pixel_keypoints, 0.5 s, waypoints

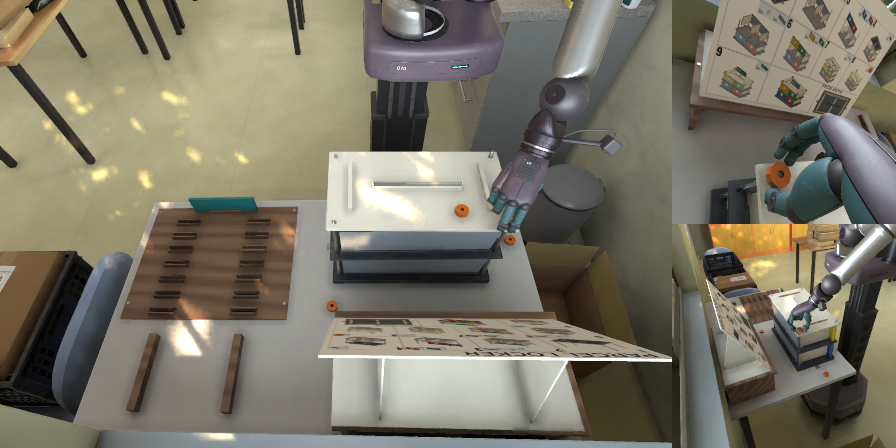R 355 -13 789, 6 57 82, -56 70 -45, 33, tips 15 23 124, 24 71 125, 7 71 125, -10 40 66, -21 39 59. Base. Camera 917, -6 -57 -82

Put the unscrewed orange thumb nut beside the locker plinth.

R695429499677478497671499503t500505500i500492500m500492500r500500499l499500500 B500500500
